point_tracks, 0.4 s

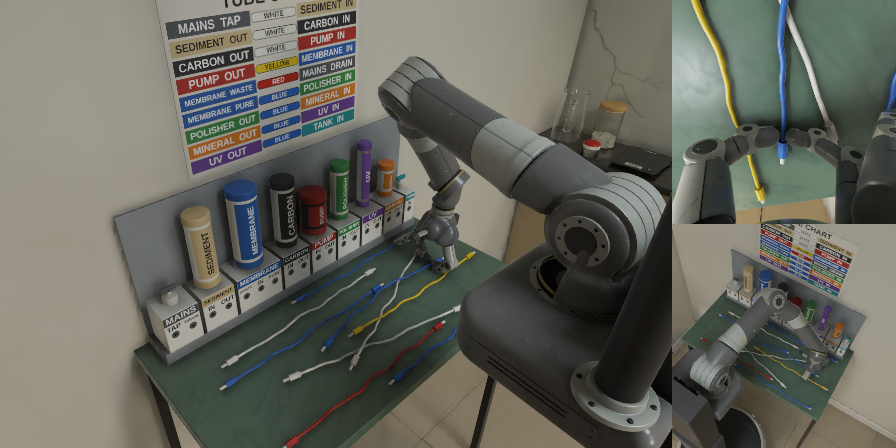R 272 114 1381, -4 80 59, -55 -51 66, 7, tips 0 -18 156, 30 122 159, 0 12 158, -30 122 160. Base. Camera 1715, 0 -84 -55
0: (437.6, 229.4, 1.310)
1: (434.1, 265.8, 1.372)
2: (427.6, 260.4, 1.390)
3: (0.000, -0.018, 0.156)
4: (0.030, 0.122, 0.159)
5: (0.000, 0.012, 0.158)
6: (-0.030, 0.122, 0.160)
base: (0.000, 0.000, 0.000)

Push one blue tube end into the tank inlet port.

0: (439.1, 228.9, 1.313)
1: (434.6, 264.5, 1.377)
2: (429.9, 260.6, 1.390)
3: (0.000, -0.004, 0.151)
4: (0.030, 0.110, 0.168)
5: (0.000, -0.007, 0.148)
6: (-0.030, 0.111, 0.168)
